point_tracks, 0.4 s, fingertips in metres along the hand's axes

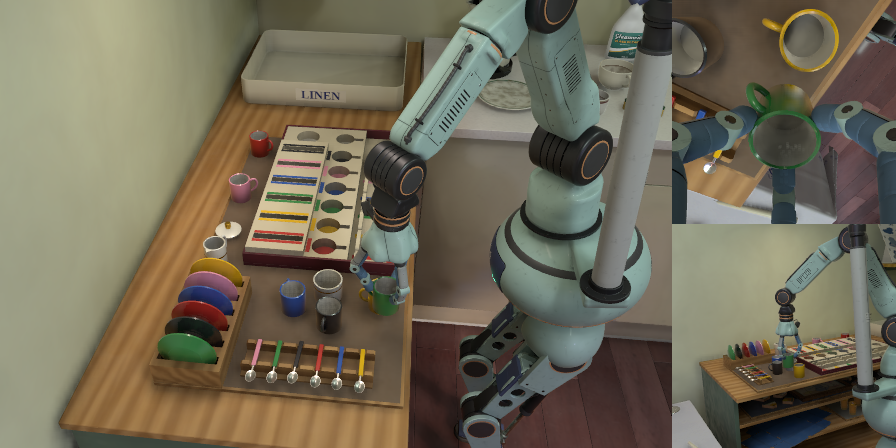R 91 111 1154, 0 78 63, 99 7 -9, 44, tips 0 -29 146, 27 15 146, -26 15 146. Base. Camera 940, 0 -78 -63
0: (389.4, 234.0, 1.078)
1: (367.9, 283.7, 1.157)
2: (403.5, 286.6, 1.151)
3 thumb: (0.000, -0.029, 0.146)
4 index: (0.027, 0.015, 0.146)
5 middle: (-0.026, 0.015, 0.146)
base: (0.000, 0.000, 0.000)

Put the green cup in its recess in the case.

0: (370.9, 189.2, 1.133)
1: (359.9, 234.3, 1.224)
2: (378.1, 247.0, 1.196)
3 thumb: (0.000, -0.020, 0.143)
4 index: (0.013, 0.007, 0.142)
5 middle: (-0.012, 0.007, 0.141)
